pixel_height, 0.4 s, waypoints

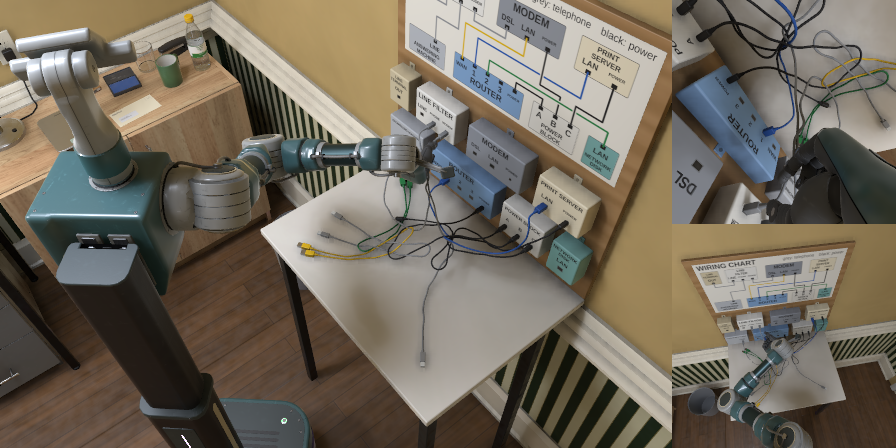R 150 992 1047, 47 18 86, -15 98 -13, 9, tips 15 29 124, 15 64 125, 6 44 75, -10 40 66, -21 39 59. Base. Camera 1248, -6 76 65, 100 8 0

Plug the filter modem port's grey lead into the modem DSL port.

R431151255499500500499t500500500i500501500m500500500r500499499l500500500 B500500500
